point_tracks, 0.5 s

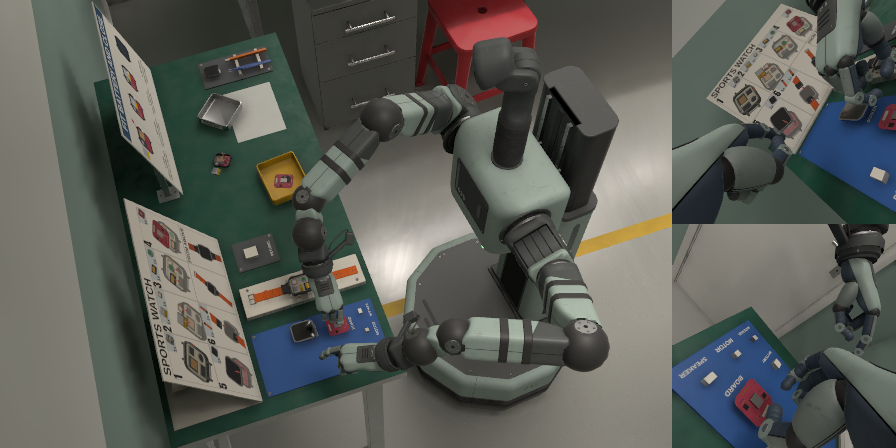R -2 191 1744, 7 55 83, 28 79 -55, 10, tips 14 24 90, 15 56 92, 6 36 62, -8 34 55. L 23 287 1636, -24 49 83, 97 17 18, 0, tips 28 -65 79, 24 -92 102, 5 -34 53, -9 -32 49. Base. Camera 1647, -6 -52 -85
0: (329.5, 284.2, 1.645)
1: (331.9, 305.7, 1.753)
2: (335.8, 317.2, 1.736)
3: (0.014, 0.024, 0.090)
4: (0.015, 0.056, 0.092)
5: (0.006, 0.036, 0.062)
6: (-0.008, 0.034, 0.055)
10: (362.3, 343.0, 1.536)
11: (350.9, 365.6, 1.638)
12: (341.4, 364.2, 1.634)
13: (0.028, -0.065, 0.079)
14: (0.024, -0.092, 0.102)
15: (0.005, -0.034, 0.053)
16: (-0.009, -0.032, 0.049)
base: (0.000, 0.000, 0.000)

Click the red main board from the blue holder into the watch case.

0: (331.9, 293.9, 1.661)
1: (333.9, 314.2, 1.769)
2: (338.0, 325.9, 1.753)
5: (0.006, 0.037, 0.063)
10: (362.3, 343.0, 1.536)
11: (351.0, 365.6, 1.638)
12: (341.5, 364.2, 1.635)
13: (0.028, -0.065, 0.080)
16: (-0.009, -0.032, 0.050)
